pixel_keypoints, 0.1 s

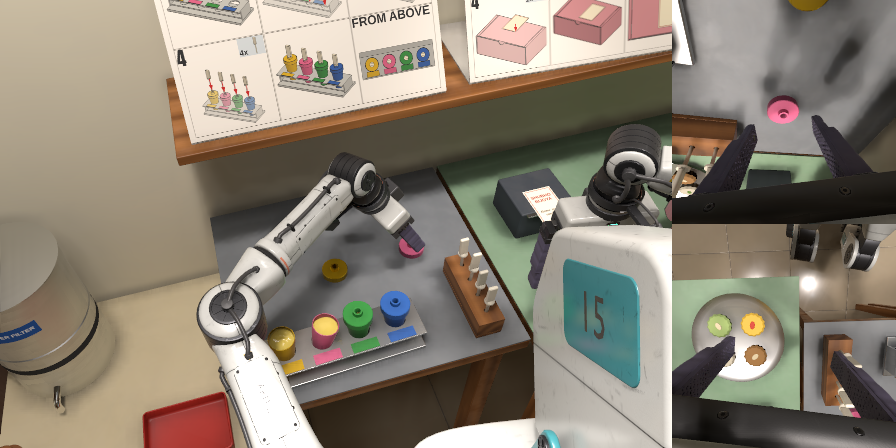R 390 82 919, 5 66 75, -100 10 -2, 128. L 135 16 1123, 42 37 83, -58 -60 56, 74. Base. Camera 932, -5 -66 -75

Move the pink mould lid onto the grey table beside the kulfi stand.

R760501500 L548482517 B500500500
